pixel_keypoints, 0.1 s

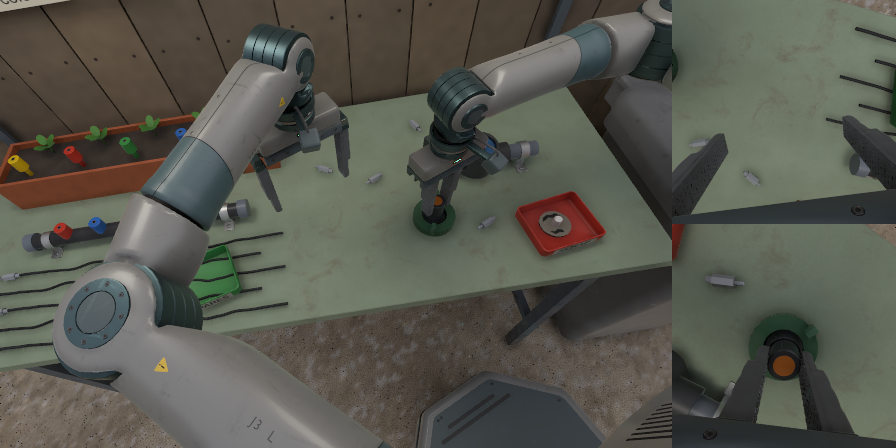R 200 -42 764, 9 52 85, -86 47 -19, 33. L -46 -69 692, 9 52 85, -86 47 -20, 128. Base. Camera 706, -9 -52 -85

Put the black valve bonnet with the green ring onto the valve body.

R609402484609454485591470487 L462372500 B500500500
